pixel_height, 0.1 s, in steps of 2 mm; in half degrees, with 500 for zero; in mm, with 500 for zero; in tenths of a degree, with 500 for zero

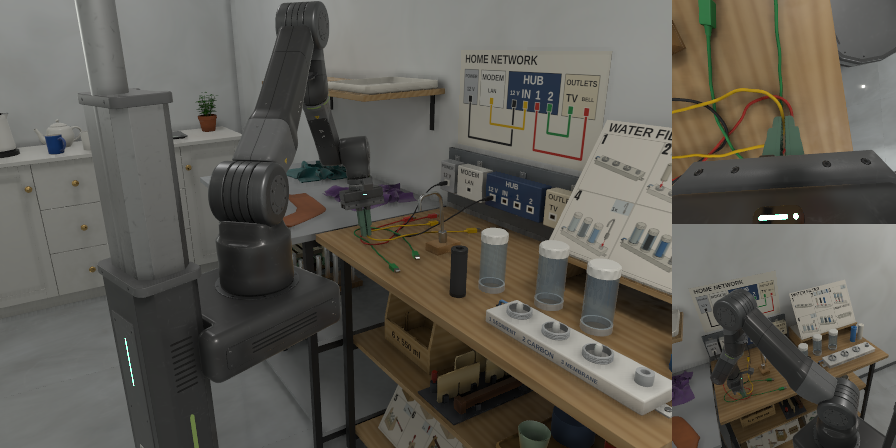R 66 509 1400, 10 99 -11, -95 6 -30, 3. Base. Camera 1344, -1 33 94, 100 3 0

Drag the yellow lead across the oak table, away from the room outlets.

R356229416504524512497 B500500500
